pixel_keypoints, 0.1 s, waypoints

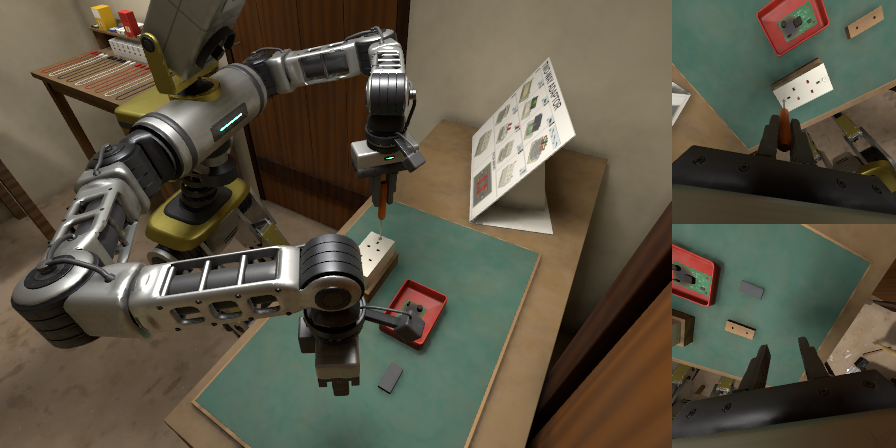R 6 200 523, 5 73 68, 2 68 -73, 40. L 90 -50 735, 5 73 68, -97 19 -14, 15. Base. Camera 668, -5 -73 -68

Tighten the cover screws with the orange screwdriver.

R499643502504686502504748502 L547380503540462504550459500 B500500500
